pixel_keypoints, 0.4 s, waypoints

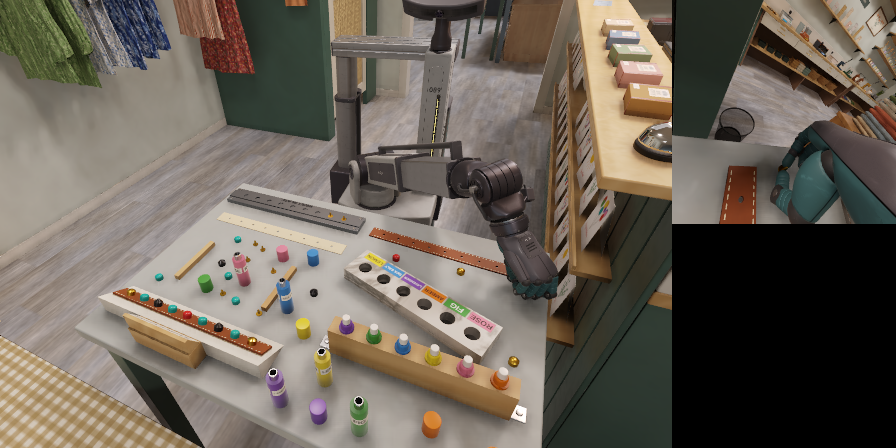R 363 133 734, 5 78 62, 50 52 -69, 0, tips 18 37 104, 20 57 103, 7 32 77, -8 29 70, -16 30 61. Base. Camera 581, -5 -78 -62

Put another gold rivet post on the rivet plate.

R669506531650570528656580528t500502498i500498499m500500499r500500497l500501501 B500500500
